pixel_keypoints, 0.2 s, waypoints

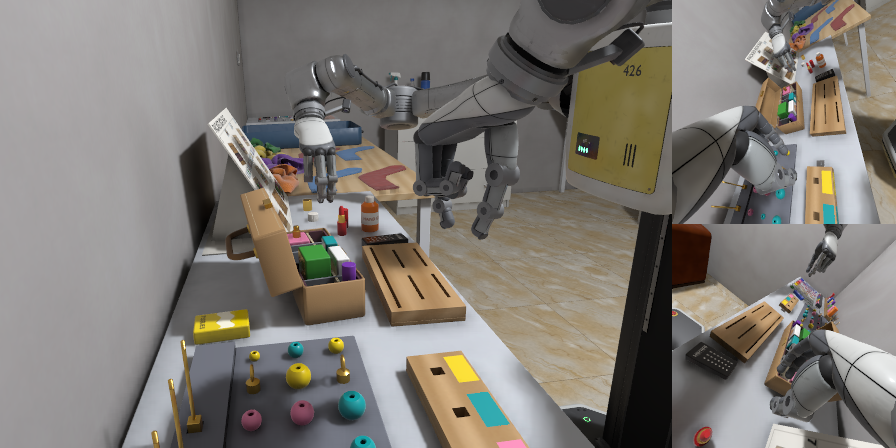R -25 -64 951, 1 96 29, 17 29 -94, 37, tips 14 24 134, 25 77 135, 7 78 136, -11 44 71. L 131 -5 489, 3 95 31, 62 22 -75, 13, tips 15 -30 134, 16 -71 136, 7 -47 79, -11 -43 71. Base. Camera 354, -3 -95 -31

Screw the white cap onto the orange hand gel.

R478366614475443607487451614t500500500i500500501m501500500r500500500 L632312500641497496611486503t500500500i500499500m500500500r499500500 B500499499
